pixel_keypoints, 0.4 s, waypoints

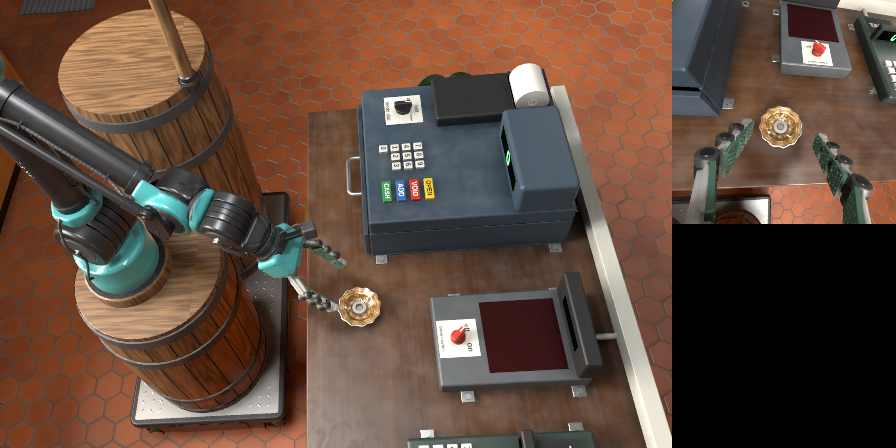R -4 113 1178, 69 48 55, -16 84 -52, 80. Camera 1156, -10 -54 -84

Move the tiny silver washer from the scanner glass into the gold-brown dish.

R436532484490529493477625476
